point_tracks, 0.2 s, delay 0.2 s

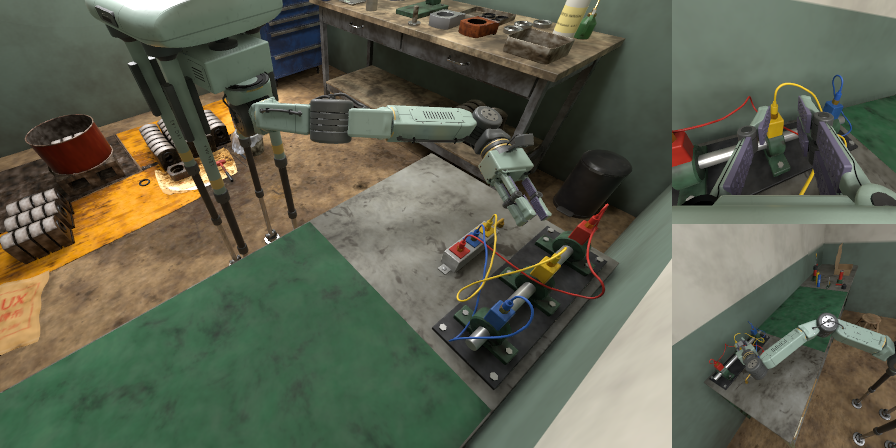R 394 -24 610, 19 86 -48, -98 12 -18, 32. Base. Camera 637, -3 -67 -74
0: (504.0, 165.4, 0.667)
1: (542.5, 209.7, 0.614)
2: (520.3, 212.5, 0.605)
base: (0.000, 0.000, 0.000)

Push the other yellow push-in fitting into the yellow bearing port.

0: (504.9, 113.8, 0.608)
1: (538.7, 168.1, 0.596)
2: (501.6, 173.6, 0.587)
